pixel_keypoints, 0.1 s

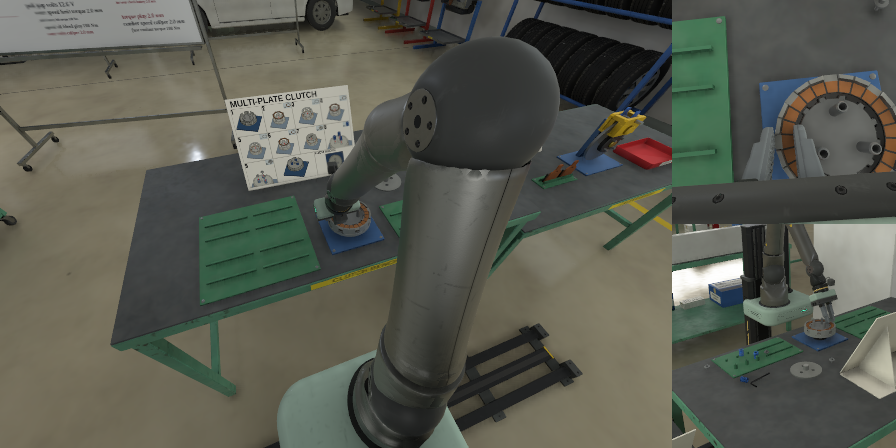R -12 -25 763, -14 23 96, 95 -25 19, 19. Base. Camera 626, 0 -66 -75

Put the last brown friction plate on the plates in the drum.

R501467500487489498503483502
